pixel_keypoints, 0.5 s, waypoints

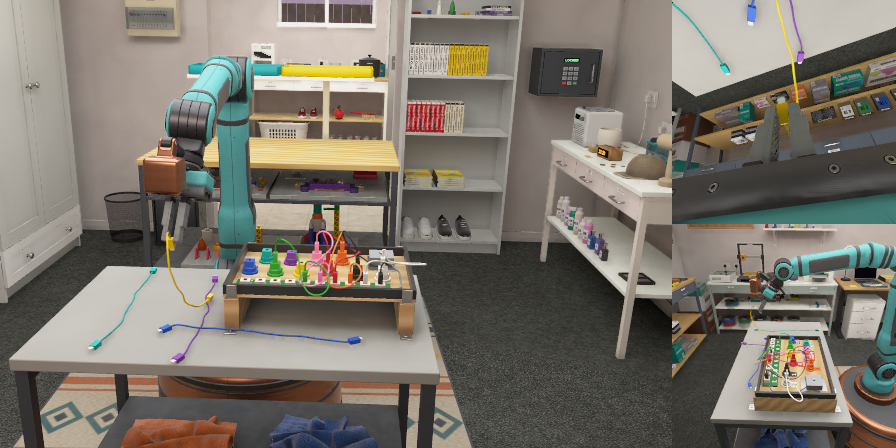R -300 22 1179, -10 97 -23, 99 7 -15, 12. Camera 568, 2 -96 -29

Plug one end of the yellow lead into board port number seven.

R428443507392520517397524509
